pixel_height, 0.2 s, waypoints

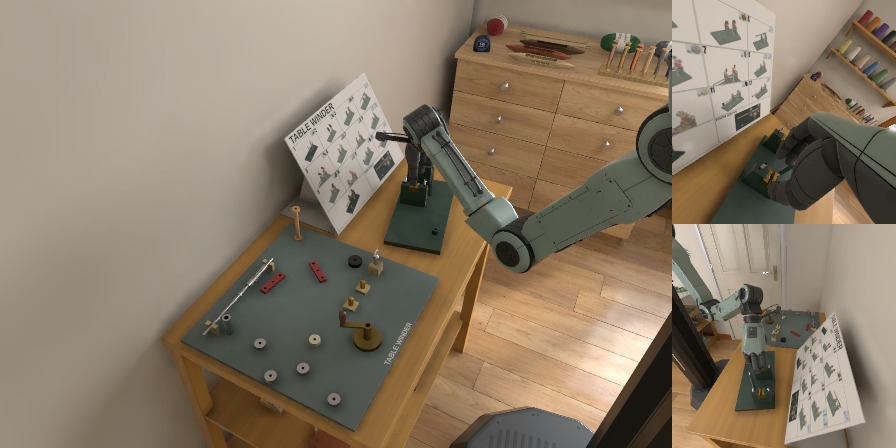R 199 853 1164, 0 100 1, 30 -1 95, 36, tips 20 29 149, 31 83 150, 9 83 150, -13 48 78. Base. Camera 976, -1 66 75, 100 2 0

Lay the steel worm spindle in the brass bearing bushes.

R415172125500500500501t500500500i500500500m500500500r500500501 B500500500
